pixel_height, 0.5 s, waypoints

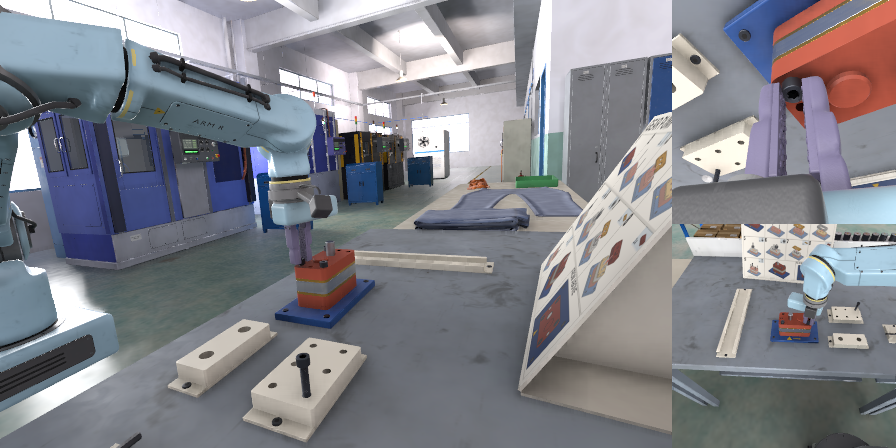R -72 142 536, 0 100 0, 72 0 70, 11. Camera 237, -1 18 98, 100 8 0

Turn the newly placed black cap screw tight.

R296254095500609500489
